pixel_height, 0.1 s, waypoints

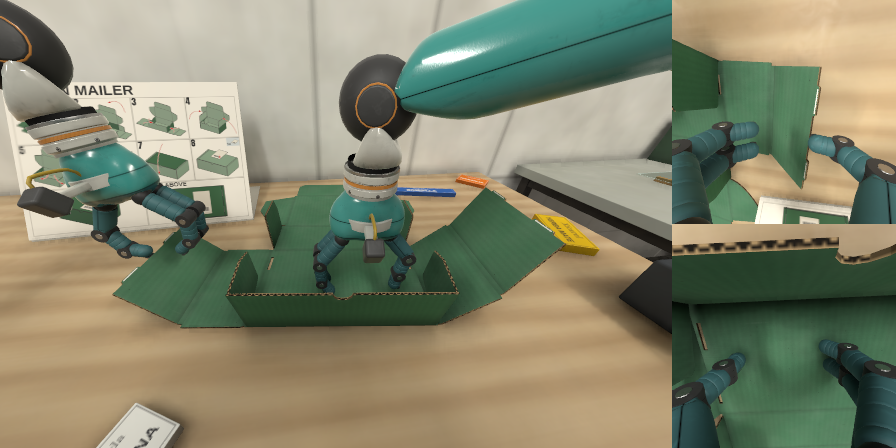R 37 253 235, -1 100 0, -100 -1 -2, 83, tips 0 -51 145, 12 46 146, -12 51 146. L -237 207 247, 21 98 -1, -98 21 -2, 47, tips 0 32 130, 12 -32 131, -12 -32 131. Base. Head 0 33. Camera 271, 0 54 84, 100 0 0

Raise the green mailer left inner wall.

R360289001498500500496t500504501i500500501m500498501 L178247072500501497490t500490499i500499500m500500500 B500500500 E501500
